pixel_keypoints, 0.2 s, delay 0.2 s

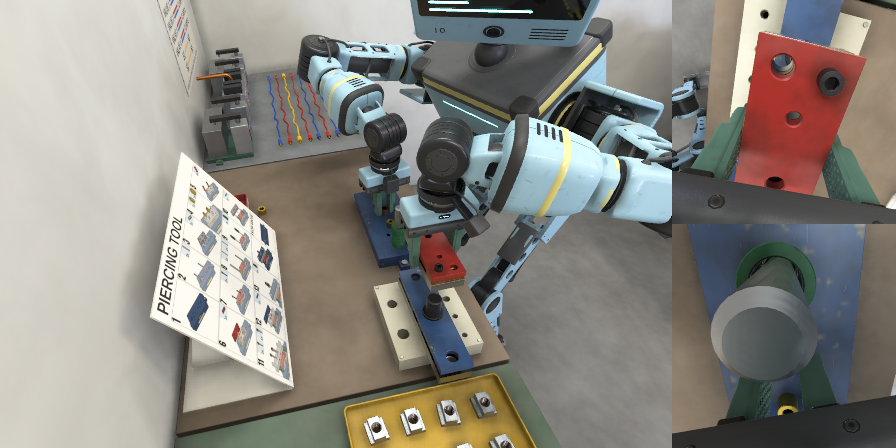R 119 -39 997, 7 75 65, 93 -28 23, 21. L 167 54 691, 7 75 65, -98 18 -9, 56. Camera 681, -7 -75 -66

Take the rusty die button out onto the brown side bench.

R546396478542461482549458477 L602458495577546497614536495
